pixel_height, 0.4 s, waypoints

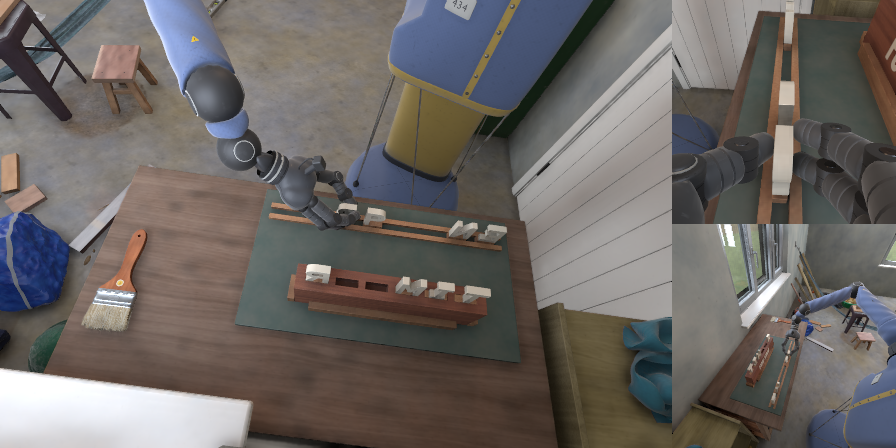R 82 663 374, 80 60 -9, -12 0 -99, 12, tips 0 -18 177, 15 16 178, -15 16 178. Base. Camera 736, 8 89 45, 100 -8 0

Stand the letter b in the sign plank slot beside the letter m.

R347208073500500500488t500512495i500491496m500490496 B500500500
